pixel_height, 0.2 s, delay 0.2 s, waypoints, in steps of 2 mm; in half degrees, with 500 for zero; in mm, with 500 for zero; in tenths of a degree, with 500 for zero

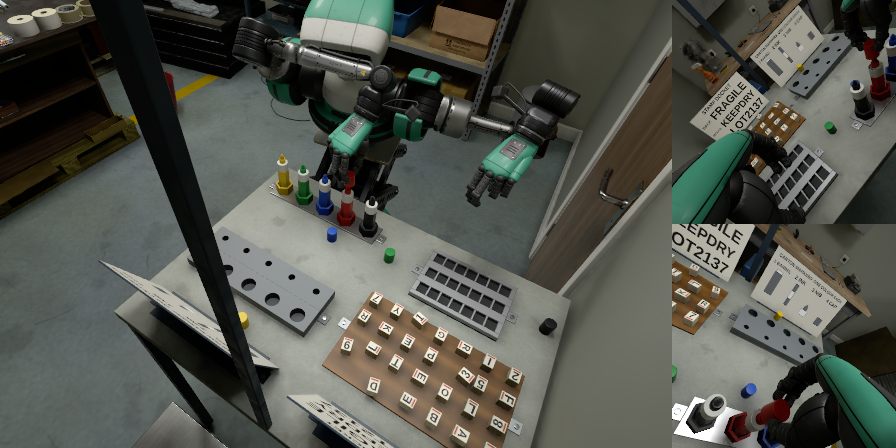R 51 611 704, 0 100 0, -72 0 -70, 18, tips 15 29 124, 24 63 126, 6 62 125, -10 41 57, -22 41 51. L 337 575 613, 0 100 0, 77 0 64, 47, tips 15 -16 125, 24 -78 126, 7 -77 125, -10 -40 66, -21 -39 60. Base. Camera 1639, 2 75 67, 100 -3 0

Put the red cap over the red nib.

R347176509500500505485t499511497i499496499m500493497r500501499l500500500 L483193531500502500499t500499500i500501500m500500500r500500499l500500500 B500501500
